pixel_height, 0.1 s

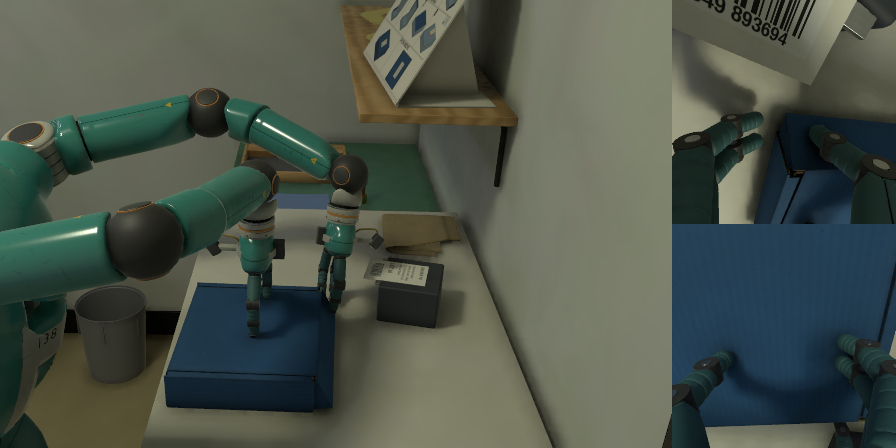R -109 689 1096, 0 100 1, 0 -1 100, 99, tips 0 -58 145, 12 58 147, -12 58 147. L 16 729 1206, -11 96 -25, 16 -23 -96, 44, tips 0 33 146, 12 -27 147, -12 -28 146. Base. Camera 765, 2 43 90, 100 -4 0

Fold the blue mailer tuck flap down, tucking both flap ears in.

R257312069499500500499t500501501i500503500m500500500 L326302026505504503498t500498500i500500500m500501500 B500500500
